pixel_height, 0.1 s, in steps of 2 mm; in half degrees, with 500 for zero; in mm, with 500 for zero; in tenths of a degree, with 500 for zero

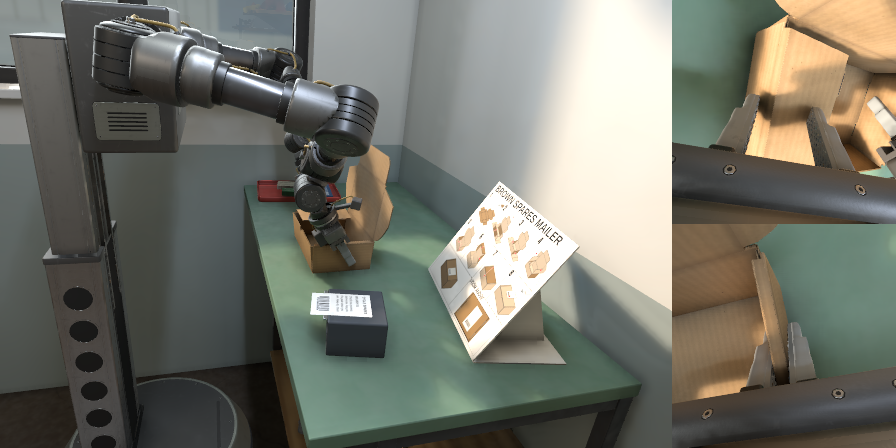R 66 524 1039, 50 85 14, 26 1 -97, 9. L -9 473 1241, 36 89 -29, 25 -39 -89, 48. Base. Camera 1407, 2 38 92, 100 -6 0

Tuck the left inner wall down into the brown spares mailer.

R349261437501500497499 L324212462518497496499 B500500500
